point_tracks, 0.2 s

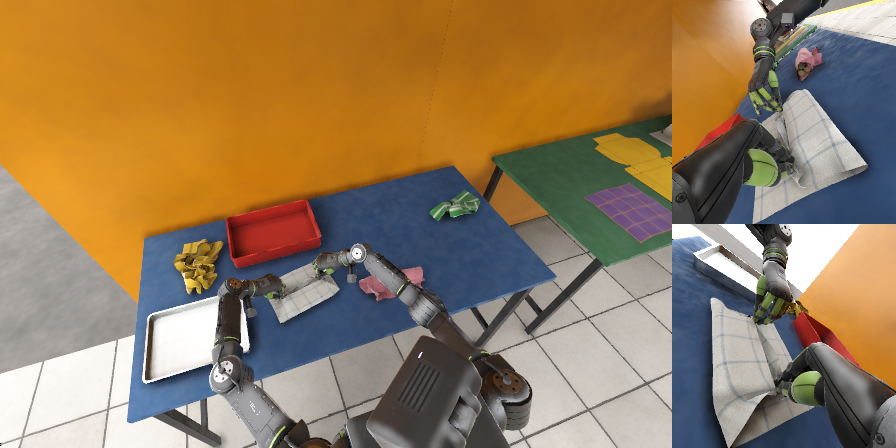R -59 207 1266, -25 63 74, -96 -27 -10, 0, tips 15 47 124, 21 52 126, 2 46 125, -12 47 122, -28 88 110. L -211 273 1214, 21 55 81, -80 57 -18, 0, tips 13 -40 125, 22 -50 126, 4 -49 125, -12 -47 122, -27 -49 109. Base. Camera 1909, -2 -67 -74
0: (327.2, 258.8, 1.178)
1: (322.5, 275.9, 1.267)
2: (317.6, 274.6, 1.265)
3: (0.015, 0.047, 0.124)
4: (0.021, 0.052, 0.126)
5: (0.002, 0.046, 0.125)
6: (-0.012, 0.047, 0.122)
7: (-0.028, 0.088, 0.110)
10: (267.2, 282.3, 1.118)
11: (277.2, 296.6, 1.213)
12: (281.6, 293.3, 1.216)
13: (0.013, -0.040, 0.125)
14: (0.022, -0.050, 0.126)
15: (0.004, -0.049, 0.125)
16: (-0.012, -0.047, 0.122)
17: (-0.027, -0.049, 0.109)
base: (0.000, 0.000, 0.000)

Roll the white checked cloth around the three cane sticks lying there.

0: (327.2, 259.0, 1.178)
1: (322.5, 276.1, 1.268)
2: (317.7, 274.8, 1.266)
3: (0.019, 0.075, 0.111)
4: (0.019, 0.032, 0.118)
5: (0.005, 0.039, 0.121)
10: (267.3, 282.4, 1.118)
11: (277.3, 296.7, 1.213)
12: (281.7, 293.4, 1.217)
13: (0.018, -0.071, 0.110)
14: (0.019, -0.032, 0.118)
15: (0.005, -0.040, 0.120)
17: (-0.027, -0.050, 0.109)
